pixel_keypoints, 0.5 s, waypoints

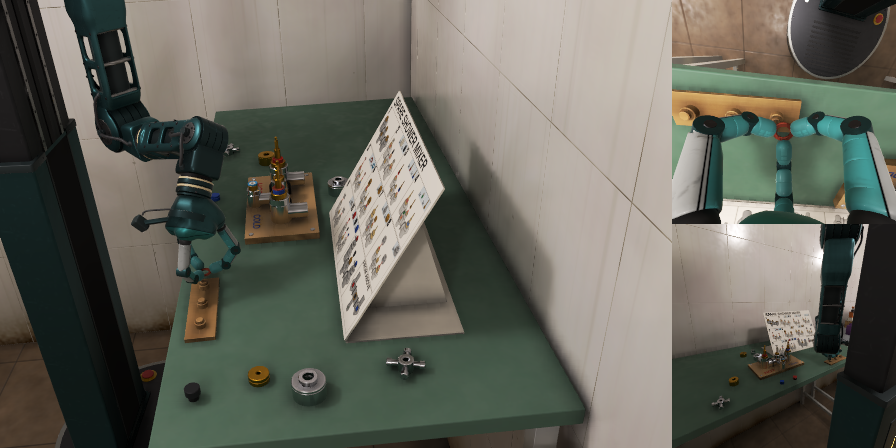R -235 89 1189, 5 86 50, 32 -49 81, 19, tips 0 -19 136, 15 9 136, -15 9 136. Base. Camera 1544, -5 -86 -50

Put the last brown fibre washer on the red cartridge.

R389389571398479573396470563t500503498i496498498m504497497 B500500500
